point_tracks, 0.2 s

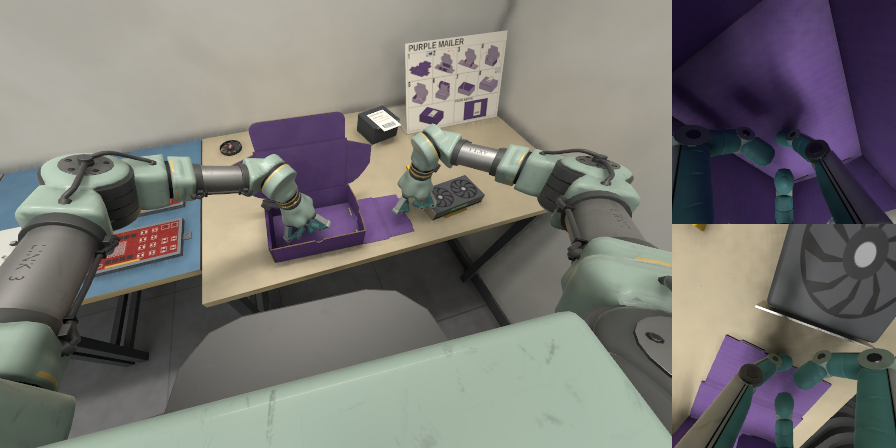R 219 -48 780, 0 57 82, 23 80 -55, 11, tips 0 3 145, 17 9 108, -16 10 108. L -73 16 732, 25 49 84, -23 -81 54, 11, tips 0 -2 145, 16 -10 109, -17 -9 108. Base. Head -13 55. Camera 628, 0 -57 -82
0: (416.0, 180.1, 0.682)
1: (403.7, 203.7, 0.789)
2: (407.6, 211.4, 0.772)
3: (0.000, 0.003, 0.145)
4: (0.017, 0.009, 0.108)
5: (-0.016, 0.010, 0.108)
10: (294.1, 206.1, 0.631)
11: (309.0, 224.2, 0.740)
12: (310.9, 233.0, 0.723)
13: (0.000, -0.002, 0.145)
14: (0.016, -0.010, 0.109)
15: (-0.017, -0.009, 0.108)
base: (0.000, 0.000, 0.000)
head: (-0.221, 0.964)

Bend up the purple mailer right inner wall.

0: (421.1, 178.8, 0.682)
1: (403.3, 203.5, 0.786)
2: (407.1, 211.0, 0.769)
3: (0.000, -0.002, 0.147)
4: (0.016, 0.009, 0.108)
5: (-0.016, 0.009, 0.108)
10: (294.8, 208.3, 0.636)
11: (309.3, 225.6, 0.746)
12: (311.4, 235.6, 0.727)
13: (0.000, 0.009, 0.151)
14: (0.016, -0.009, 0.109)
15: (-0.017, -0.010, 0.108)
head: (-0.219, 0.963)
